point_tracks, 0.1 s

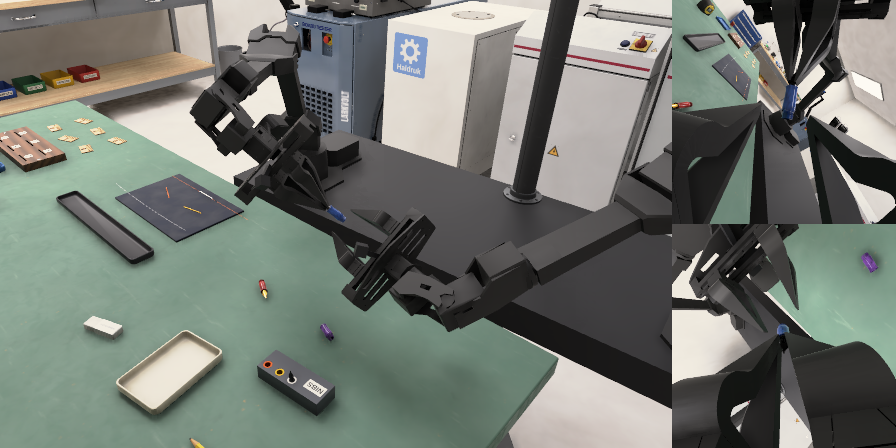R -21 -33 766, 74 63 23, -66 65 37, 5. L 19 4 762, -57 -47 67, 64 -77 0, 40. Camera 587, 0 -85 -53
0: (256.8, 146.2, 0.739)
1: (325.9, 194.9, 0.762)
2: (314.9, 206.1, 0.771)
10: (401.6, 270.0, 0.681)
11: (361.0, 210.0, 0.762)
12: (334.4, 241.7, 0.762)

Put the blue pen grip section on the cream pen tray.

0: (256.5, 146.4, 0.739)
1: (324.4, 196.4, 0.763)
2: (315.4, 205.5, 0.770)
10: (420.1, 282.6, 0.657)
11: (375.6, 219.2, 0.737)
12: (348.4, 251.9, 0.737)
